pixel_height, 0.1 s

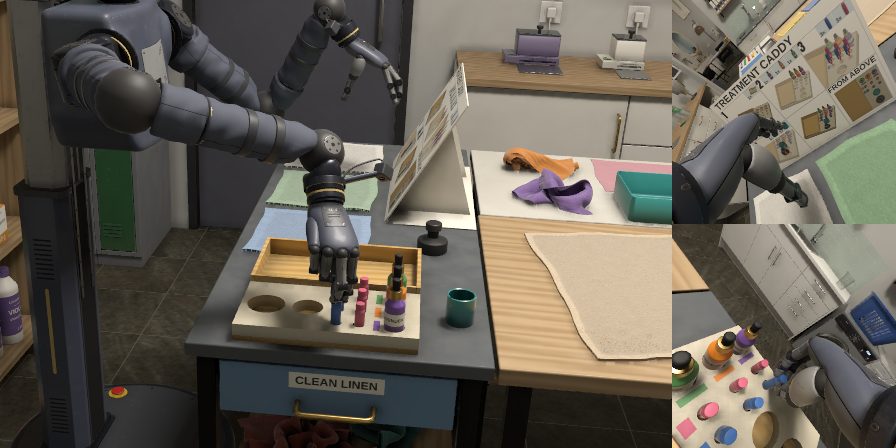R 25 606 1208, -5 100 -5, 26 -4 -96, 5, tips 15 35 124, 24 54 125, 6 57 126, -10 43 56, -22 42 51. L 98 489 1978, 0 100 0, -99 0 11, 96, tips 15 12 123, 21 -106 124, 4 -106 125, -13 -107 122, -28 -104 102. Base. Camera 689, 1 38 93, 100 -4 0

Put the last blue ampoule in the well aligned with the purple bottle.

R337295076500500500495t501511496i499495498m499493497r500499500l500500500 L370097200 B500500500
